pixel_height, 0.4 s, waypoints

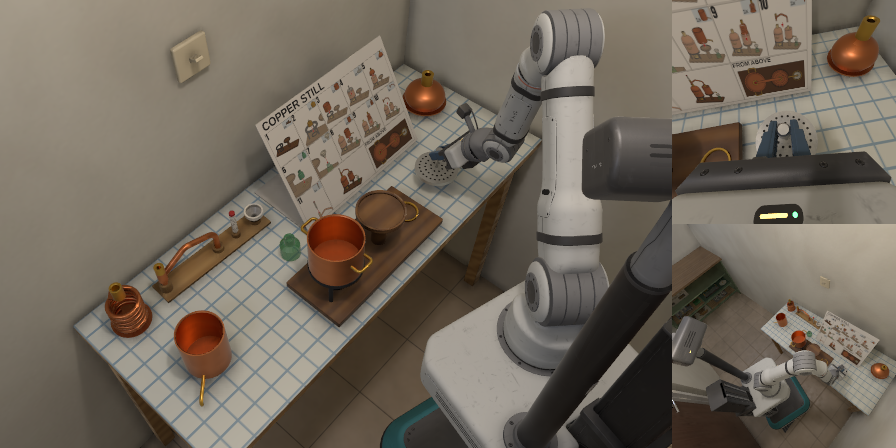R 249 1156 1079, -48 71 52, 74 1 67, 17. Base. Camera 1258, 0 80 60, 100 0 0

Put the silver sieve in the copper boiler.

R413151205500469500494 B500500500
